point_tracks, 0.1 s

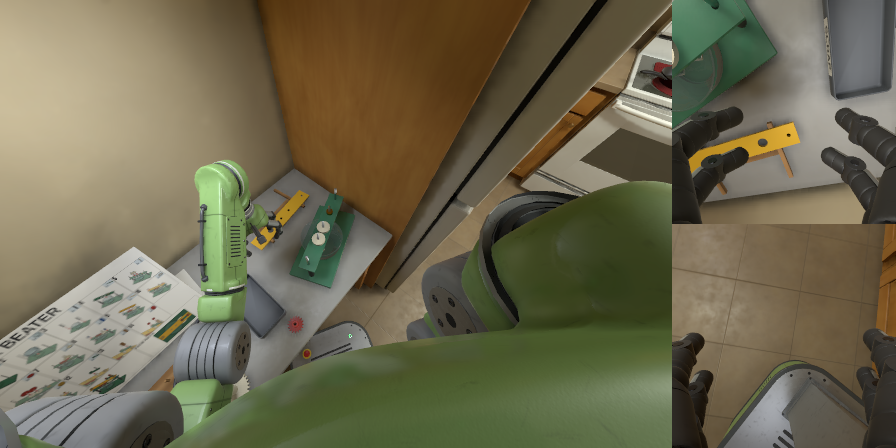R 313 692 865, 37 69 62, -49 71 -50, 126, tips 18 -74 147, 18 74 147, -18 74 147, -18 -74 147. L -220 45 659, 1 50 87, -80 52 -29, 75, tips 19 50 147, 18 -41 143, -18 -38 140, -18 42 143. Base. Head -20 60. Camera 1661, 0 -50 -87
0: (411.1, 395.2, 0.791)
1: (421.8, 381.9, 0.902)
2: (409.9, 424.0, 0.829)
3: (0.018, -0.074, 0.147)
4: (0.018, 0.074, 0.147)
5: (-0.018, 0.074, 0.147)
6: (-0.018, -0.074, 0.147)
10: (245.7, 216.9, 0.555)
11: (245.4, 247.1, 0.645)
12: (274.3, 229.6, 0.673)
13: (0.019, 0.050, 0.147)
14: (0.018, -0.041, 0.143)
15: (-0.018, -0.038, 0.140)
16: (-0.018, 0.042, 0.143)
base: (0.000, 0.000, 0.000)
head: (-0.348, 1.048)

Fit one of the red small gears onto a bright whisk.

0: (411.1, 395.4, 0.791)
1: (421.8, 382.0, 0.902)
2: (409.9, 424.1, 0.828)
10: (222.0, 219.0, 0.551)
11: (229.2, 249.7, 0.640)
12: (250.1, 230.7, 0.671)
13: (0.019, 0.041, 0.142)
14: (0.018, -0.032, 0.132)
15: (-0.018, -0.034, 0.133)
16: (-0.018, 0.032, 0.130)
